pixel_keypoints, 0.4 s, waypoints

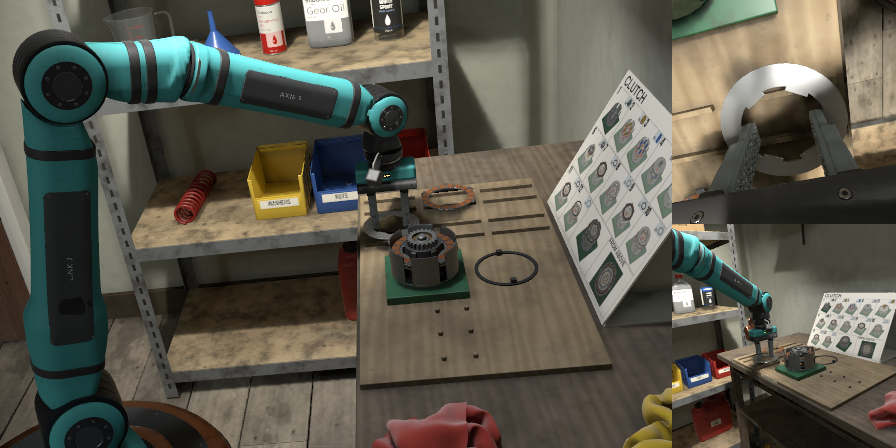R 105 -7 1530, 13 87 48, -99 10 9, 46. Camera 793, -13 -87 -48

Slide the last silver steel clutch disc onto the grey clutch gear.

R556379438582469435543468447
